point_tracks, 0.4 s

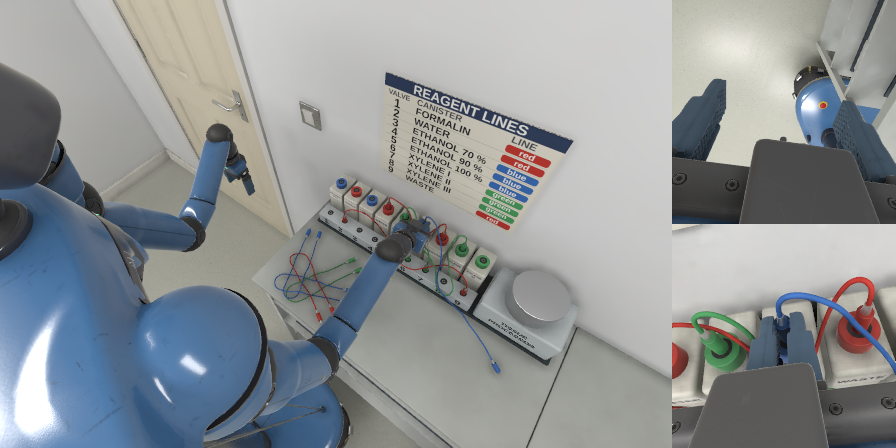R 268 3 1051, 58 -32 75, 78 48 -40, 12. L -341 -142 1225, 6 57 82, 78 48 -40, 94. Base. Camera 1065, -6 -57 -82
0: (405.7, 237.8, 0.961)
1: (417.7, 221.4, 1.057)
2: (426.7, 226.4, 1.045)
10: (229.4, 159.4, 1.127)
11: (250.8, 190.6, 1.203)
12: (229.5, 176.7, 1.248)
base: (0.000, 0.000, 0.000)

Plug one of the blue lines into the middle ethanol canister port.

0: (405.5, 242.0, 0.983)
1: (418.1, 228.2, 1.080)
2: (423.7, 231.3, 1.072)
10: (229.8, 159.4, 1.128)
11: (251.1, 190.6, 1.204)
12: (229.8, 176.7, 1.249)
